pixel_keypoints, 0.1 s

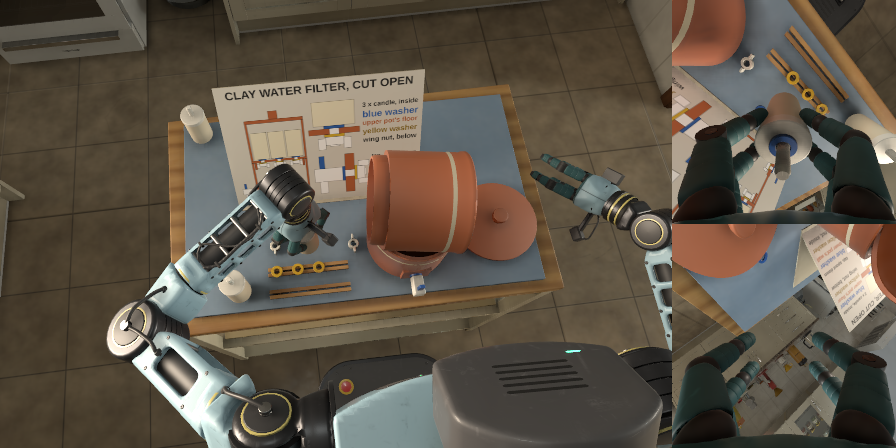R 427 -105 998, -53 -52 67, -74 -10 -66, 58, tips 19 -37 131, 19 37 131, -19 37 131, -19 -37 131. L -66 17 1010, 5 31 95, -63 75 -21, 31, tips 19 23 130, 19 -24 131, -19 -25 131, -19 24 131. Base. Camera 1941, 0 -32 -95

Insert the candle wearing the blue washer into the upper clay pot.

R762467527728404504721386486t500500499i500500500m500500500r500500500 L462475413468519425481498420t500477491i500534483m500535483r500465483 B500500500
